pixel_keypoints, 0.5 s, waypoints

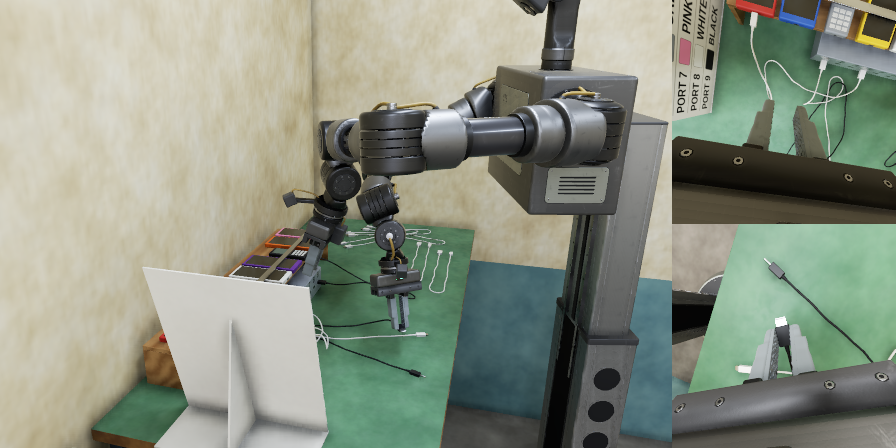R 150 232 1308, 11 99 4, -94 12 -32, 15. L -53 90 1179, -30 87 39, 28 -31 91, 24. Base. Camera 732, 0 -94 -33

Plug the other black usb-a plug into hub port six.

R534542557530615551523612566 L490488499 B500500500
